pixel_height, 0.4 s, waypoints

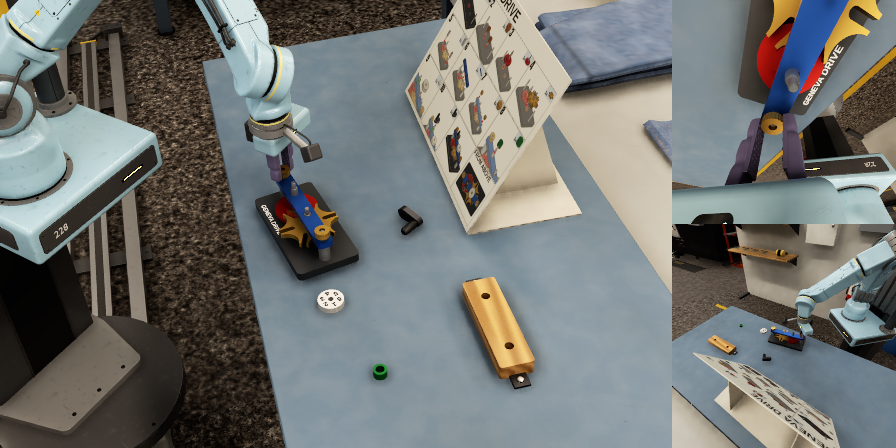R -166 985 1257, 0 100 1, -54 1 -84, 22. Camera 1064, -5 66 75, 100 7 0

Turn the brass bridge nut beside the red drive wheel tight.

R276171078500510500478
